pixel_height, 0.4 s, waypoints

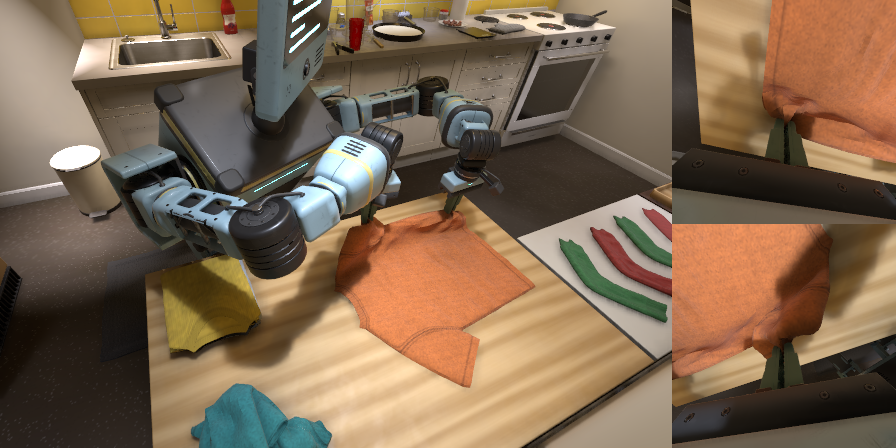R 97 538 609, -2 100 6, -97 -1 -26, 4. L 341 587 713, -4 100 8, -89 0 -45, 3. Base. Camera 648, 3 68 73, 100 -4 0

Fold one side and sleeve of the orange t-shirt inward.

R379225121507475502497 L455210066508500504498 B499500500
